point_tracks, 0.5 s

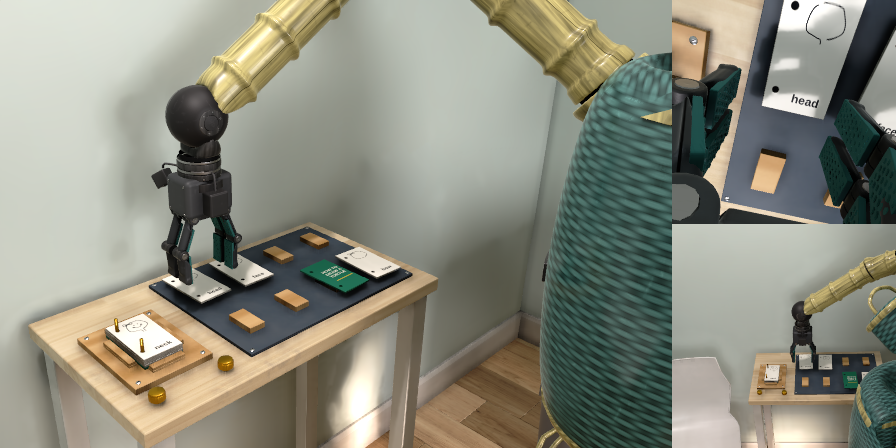R -205 60 1045, -4 92 40, 71 -25 66, 70. Camera 551, 3 -92 -40
0: (199.2, 188.9, 0.997)
1: (177.1, 270.4, 1.015)
2: (226.1, 253.4, 1.074)

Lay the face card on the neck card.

0: (234.9, 180.2, 1.080)
1: (214.3, 255.6, 1.099)
2: (258.1, 240.4, 1.158)
